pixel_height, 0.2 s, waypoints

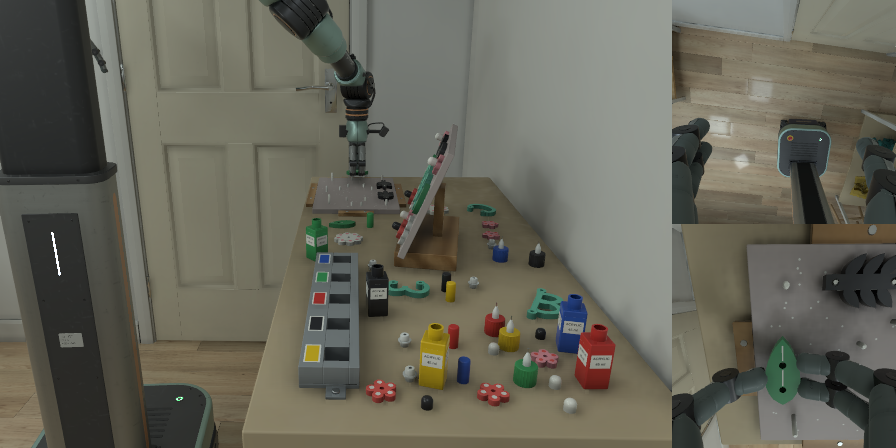R 53 392 1510, 0 100 0, 2 0 -100, 22, tips 0 -22 129, 12 17 131, -12 18 131. L -762 133 1775, 0 100 0, 100 0 5, 126, tips 0 75 145, 12 -74 147, -12 -74 147. Base. Camera 420, 0 33 94, 100 0 0

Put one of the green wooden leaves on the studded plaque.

R355174027500500500486t500504498i500496499m500496499 L077067287 B500500500
